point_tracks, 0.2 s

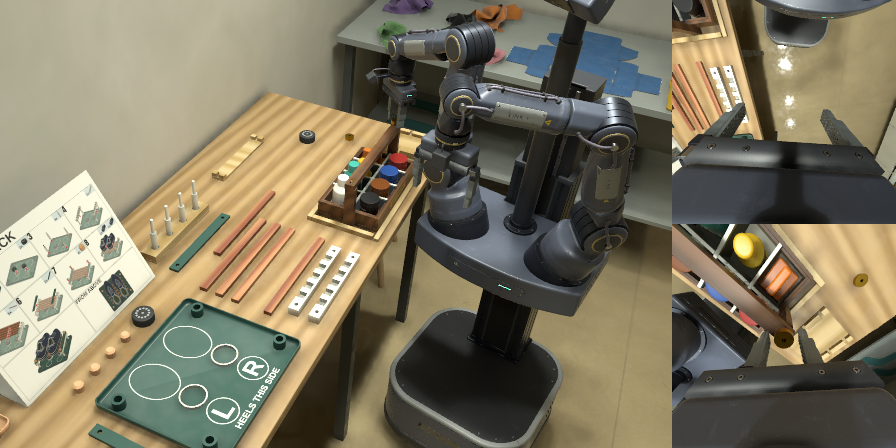R 172 -299 1992, -4 78 63, -41 -59 70, 40. L 223 -70 1462, -5 78 63, 81 40 -43, 110. Base. Camera 1175, 5 -78 -63
0: (399.2, 80.7, 1.917)
1: (400.0, 123.8, 1.971)
2: (390.0, 113.6, 2.013)
10: (449.7, 141.3, 1.386)
11: (468.7, 201.7, 1.434)
12: (414.4, 178.4, 1.490)
base: (0.000, 0.000, 0.000)

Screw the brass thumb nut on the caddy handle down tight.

0: (399.4, 80.8, 1.916)
1: (403.6, 122.5, 1.977)
2: (386.7, 114.9, 2.007)
10: (449.7, 141.3, 1.386)
11: (468.7, 201.8, 1.434)
12: (414.4, 178.4, 1.490)
